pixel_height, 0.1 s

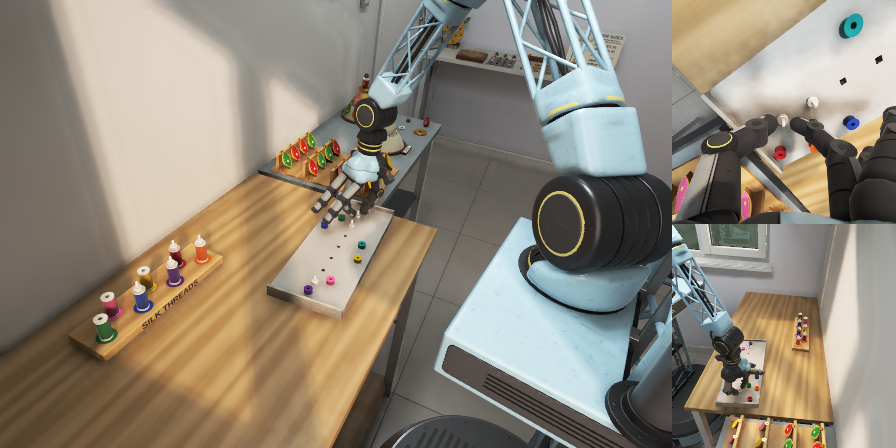R 105 666 1013, -6 100 -4, -84 -7 -54, 16, tips 0 -21 176, 30 124 157, 0 18 178, -30 122 159. Camera 713, 4 58 81, 100 -6 0

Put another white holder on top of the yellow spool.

R357208046500500500494t500505500i500500500m500496501r500503498
